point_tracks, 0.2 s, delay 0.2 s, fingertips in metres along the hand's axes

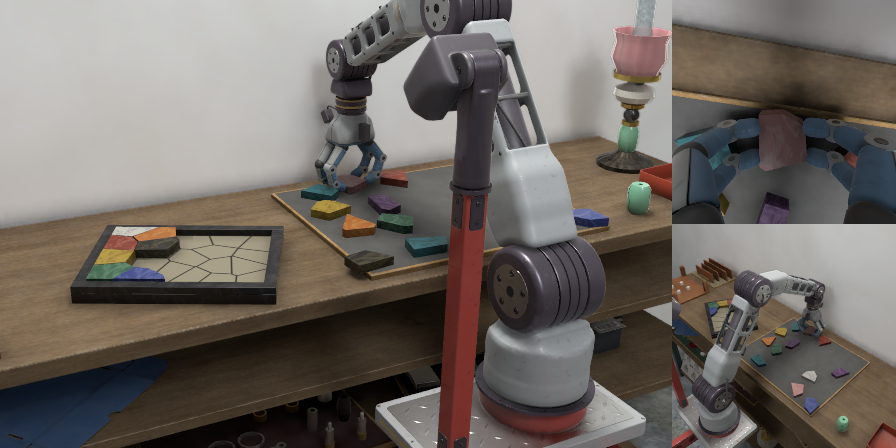R 27 -77 1782, -1 92 38, 80 -22 56, 39, tips 19 -30 131, 18 26 130, -18 30 131, -18 -33 132. Camera 620, 1 -93 -38
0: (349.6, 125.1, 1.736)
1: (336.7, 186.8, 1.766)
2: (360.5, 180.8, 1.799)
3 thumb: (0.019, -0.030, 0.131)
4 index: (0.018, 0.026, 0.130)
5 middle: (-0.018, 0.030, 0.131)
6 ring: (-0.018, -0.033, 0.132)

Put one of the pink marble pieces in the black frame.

0: (349.1, 114.5, 1.726)
1: (339.3, 176.0, 1.760)
2: (356.9, 171.5, 1.785)
3 thumb: (0.019, -0.020, 0.127)
4 index: (0.018, 0.010, 0.123)
5 middle: (-0.018, 0.014, 0.126)
6 ring: (-0.018, -0.014, 0.126)
